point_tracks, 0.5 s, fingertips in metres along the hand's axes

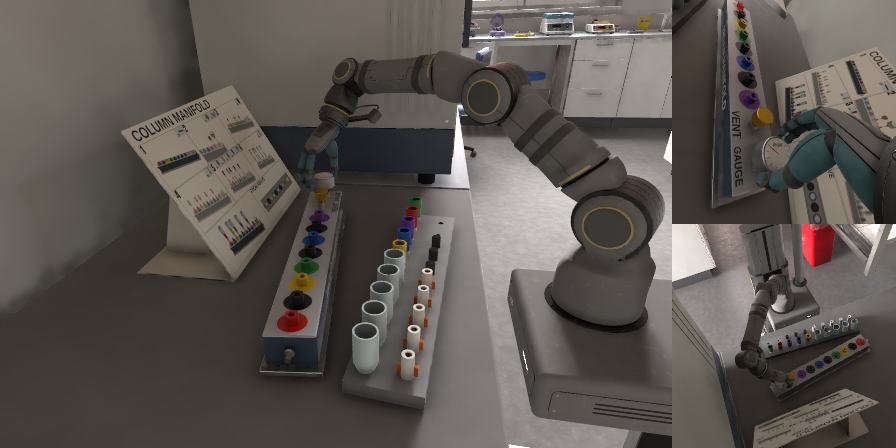R -32 -95 939, 4 89 45, -76 32 -57, 53, tips 13 6 105, 20 72 106, 5 71 106. Base. Camera 431, -4 -90 -44
0: (316.6, 120.9, 0.885)
1: (333.1, 173.1, 0.960)
2: (306.0, 182.4, 0.919)
3 thumb: (0.013, 0.006, 0.105)
4 index: (0.020, 0.072, 0.106)
5 middle: (0.005, 0.071, 0.106)
base: (0.000, 0.000, 0.000)

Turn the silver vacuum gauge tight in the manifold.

0: (317.9, 121.4, 0.887)
1: (332.6, 173.5, 0.963)
2: (309.0, 183.3, 0.917)
3 thumb: (0.012, 0.008, 0.105)
4 index: (0.020, 0.071, 0.106)
